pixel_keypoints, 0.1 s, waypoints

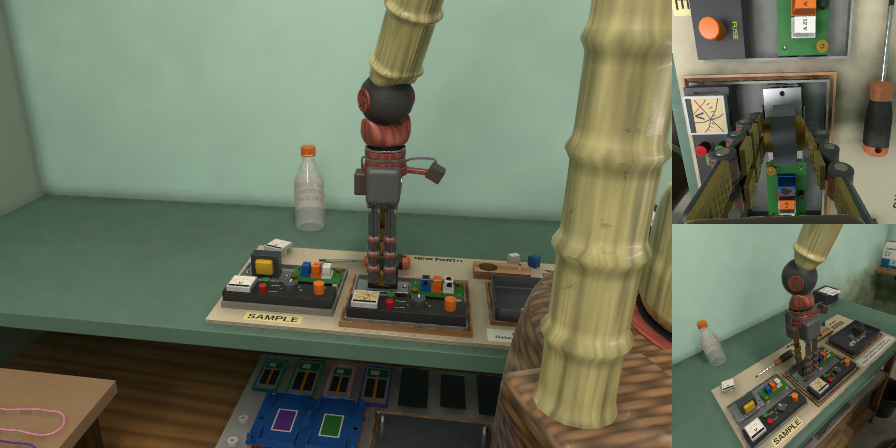R 79 69 977, 1 93 37, 16 -36 92, 39. Base. Camera 1375, -1 -93 -37

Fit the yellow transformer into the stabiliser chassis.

R546461502544572506546553497 B501500500
